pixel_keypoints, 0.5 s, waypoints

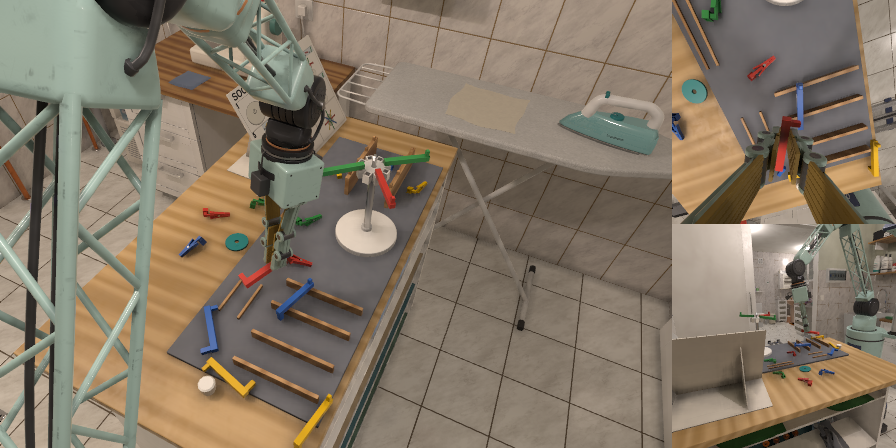R -123 64 939, -16 79 59, 62 54 -56, 13. Base. Camera 1726, 3 -70 -72

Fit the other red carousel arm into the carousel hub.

R444359507465436495473436502 B500500500
